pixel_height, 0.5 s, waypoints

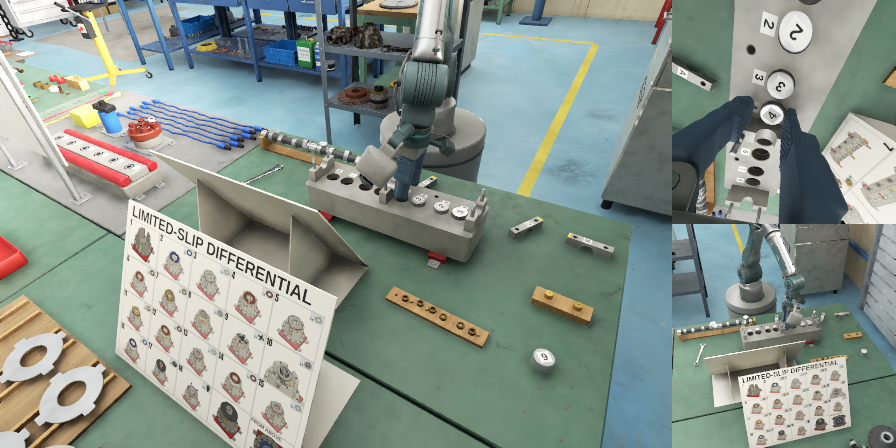R 115 518 721, -11 99 7, -55 0 -84, 38. Base. Camera 633, -4 64 77, 100 7 0

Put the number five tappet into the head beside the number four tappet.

R390154175499510506500 B500500500
